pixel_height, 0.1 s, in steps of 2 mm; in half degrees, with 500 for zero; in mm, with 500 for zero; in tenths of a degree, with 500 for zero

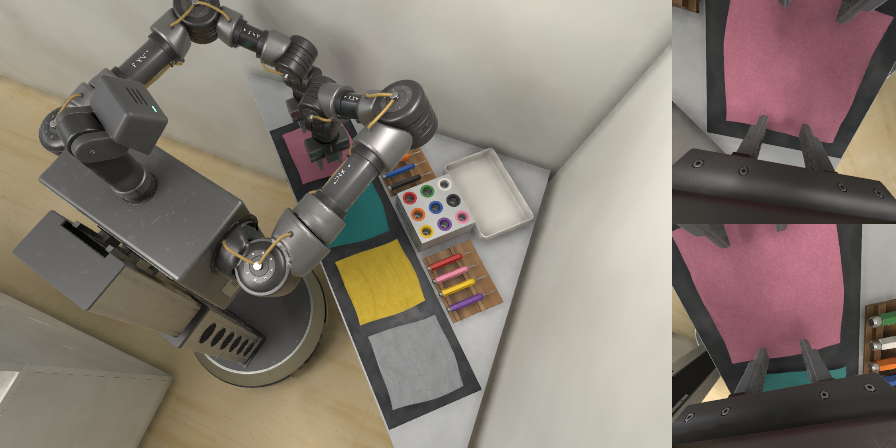R -79 1112 607, 0 100 1, 93 0 38, 45. L -131 1111 730, 0 100 0, -93 0 -38, 45. Base. Camera 1969, -5 93 35, 100 6 0

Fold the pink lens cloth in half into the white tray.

R329163422500500500500 L312126422500500500500 B500500500
